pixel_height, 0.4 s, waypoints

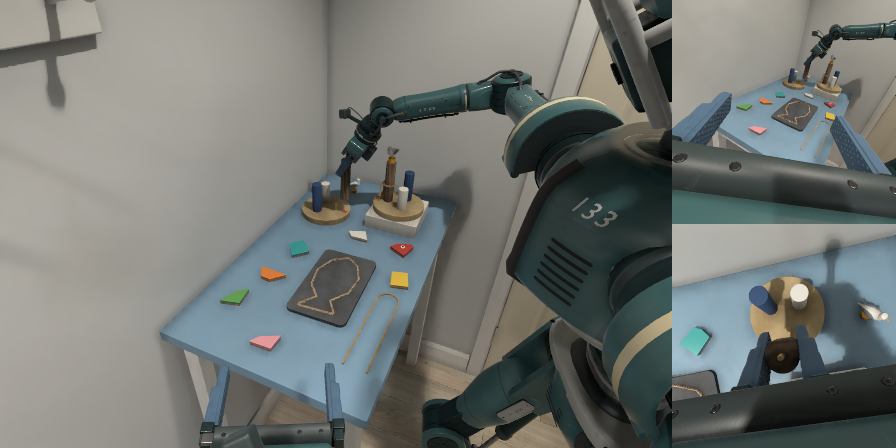R 28 515 1045, -45 87 20, 40 -1 92, 27. L -61 410 290, -8 7 99, 100 5 8, 110. Base. Camera 673, 1 56 83, 100 -2 0

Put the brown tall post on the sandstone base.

R333171144500500499473 L276377262 B500500500
